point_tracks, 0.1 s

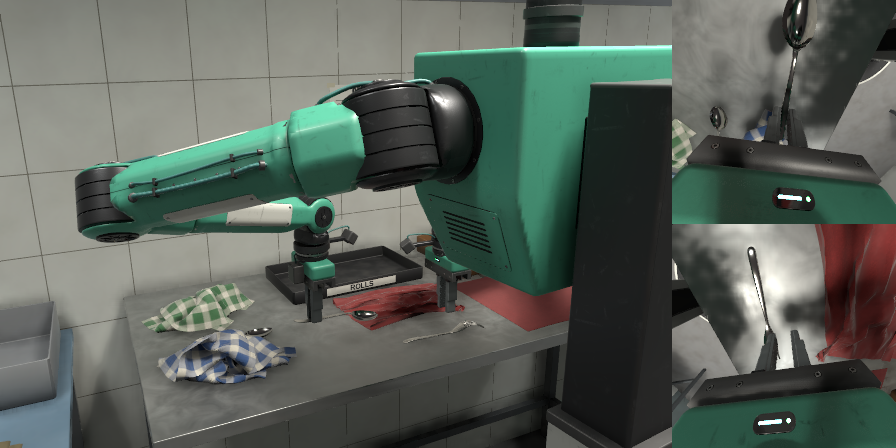R 242 176 1242, 3 96 26, -38 -23 90, 20. L -43 179 1122, 3 96 28, 43 24 -87, 10. Base. Camera 567, -3 -96 -27
0: (446.4, 251.0, 1.211)
1: (450.6, 306.5, 1.224)
2: (440.4, 299.9, 1.260)
10: (311.1, 256.2, 1.089)
11: (316.6, 316.3, 1.109)
12: (310.5, 310.4, 1.136)
base: (0.000, 0.000, 0.000)

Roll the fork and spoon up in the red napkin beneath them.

0: (448.5, 247.2, 1.233)
1: (452.7, 301.7, 1.246)
2: (442.5, 295.4, 1.282)
10: (316.6, 265.6, 1.073)
11: (321.7, 326.1, 1.095)
12: (316.1, 320.5, 1.119)
